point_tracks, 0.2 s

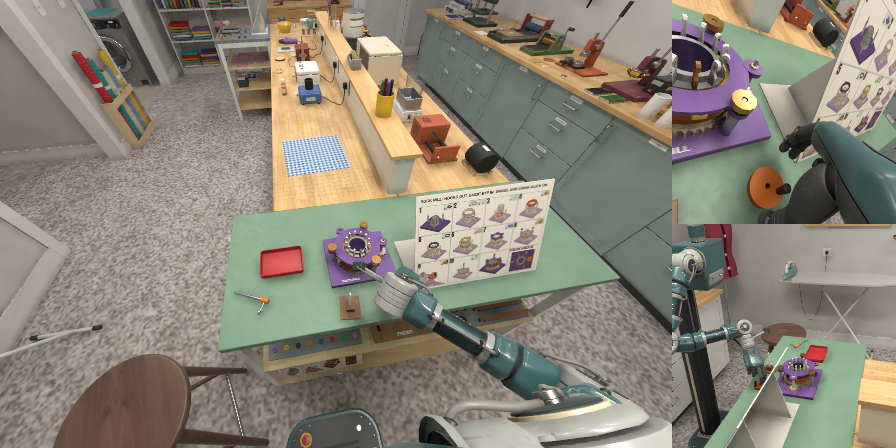R 171 194 721, -2 62 79, 62 -61 49, 72, tips 15 3 125, 24 90 126, 6 90 125, -10 41 63, -22 40 56. Base. Head -10 50. Camera 732, 0 -64 -77
0: (403.9, 270.5, 0.626)
1: (385.8, 302.1, 0.698)
2: (401.9, 278.5, 0.743)
3: (0.015, 0.003, 0.125)
4: (0.024, 0.090, 0.126)
5: (0.006, 0.090, 0.125)
6: (-0.010, 0.041, 0.063)
7: (-0.022, 0.040, 0.056)
base: (0.000, 0.000, 0.000)
head: (-0.176, 0.873)

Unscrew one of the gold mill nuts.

0: (403.7, 270.5, 0.626)
1: (385.6, 302.2, 0.698)
2: (401.7, 278.5, 0.743)
3: (0.015, 0.002, 0.124)
6: (-0.010, 0.041, 0.064)
7: (-0.021, 0.039, 0.059)
